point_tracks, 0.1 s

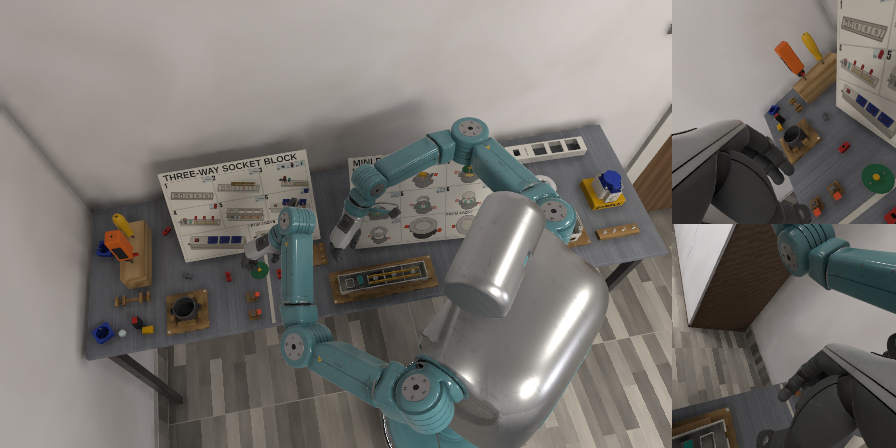R 26 72 1435, 4 50 87, -69 64 -33, 22, tips 15 21 124, 15 73 126, 7 43 74. L -188 98 1432, 4 49 87, 98 -20 7, 34, tips 15 -22 125, 21 -71 125, 4 -72 125. Base. Camera 1498, -4 -49 -87
0: (343.6, 228.1, 1.331)
1: (350.3, 245.1, 1.442)
2: (339.3, 255.6, 1.428)
3: (0.015, 0.021, 0.124)
4: (0.015, 0.073, 0.126)
5: (0.007, 0.043, 0.074)
10: (255.7, 239.1, 1.328)
11: (273.5, 258.5, 1.434)
12: (253.1, 262.6, 1.430)
13: (0.015, -0.022, 0.125)
14: (0.021, -0.071, 0.125)
15: (0.004, -0.072, 0.125)
base: (0.000, 0.000, 0.000)

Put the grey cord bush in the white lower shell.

0: (343.2, 228.2, 1.331)
1: (350.0, 245.2, 1.442)
2: (338.9, 255.7, 1.428)
10: (255.3, 239.3, 1.328)
11: (273.2, 258.7, 1.434)
12: (252.8, 262.8, 1.430)
14: (0.021, -0.071, 0.126)
base: (0.029, 0.039, 0.000)
